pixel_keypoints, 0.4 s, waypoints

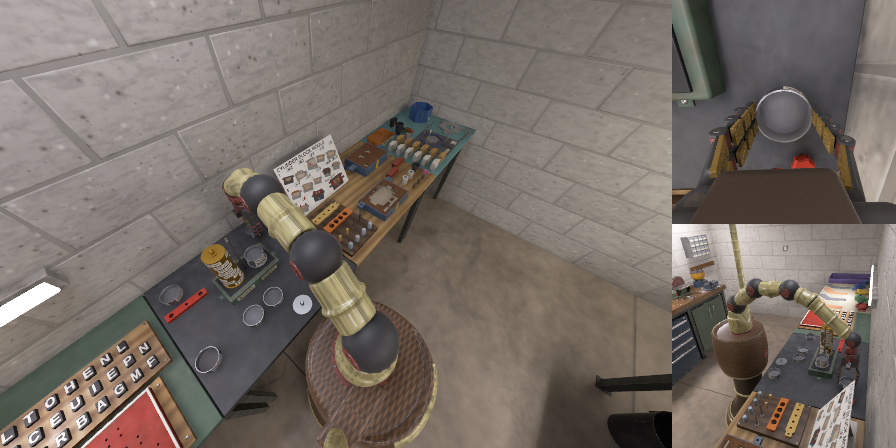R -422 20 1137, 0 62 78, -77 -51 40, 78. Base. Camera 961, 1 -62 -79

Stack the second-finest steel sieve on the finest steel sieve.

R402480344418515358406500357 B500500500
